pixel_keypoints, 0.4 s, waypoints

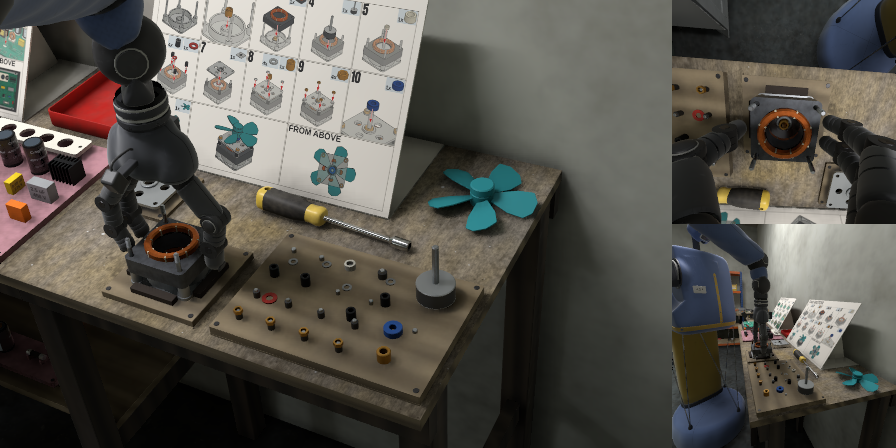R -201 22 1169, 7 79 61, -89 -23 40, 99, tips 0 -61 177, 15 60 178, -15 60 178. Camera 766, -7 -78 -62

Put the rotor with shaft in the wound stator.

R320349468374491473305462468t500512500i500488500m500488500
